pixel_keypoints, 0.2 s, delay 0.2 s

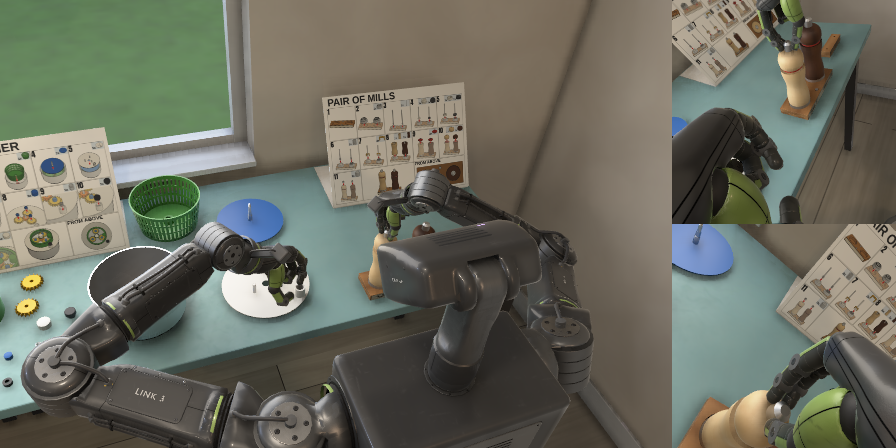R 115 17 1324, -7 74 67, -34 -65 68, 12, tips 14 33 124, 23 58 125, 6 61 126, -9 41 57, -22 40 52. L -76 131 1130, 30 81 51, -41 59 -69, 14, tips 18 -26 107, 17 -68 108, 6 -44 74, -10 -40 66, -22 -39 59. Base. Camera 1079, 6 -74 -67

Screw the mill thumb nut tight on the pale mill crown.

R557446499554517497547500500t501498500i500505500m500502499r499499503l501499503 L437527500455610500463592500t500500500i500500500m500500500r500500500l500500500 B500500500
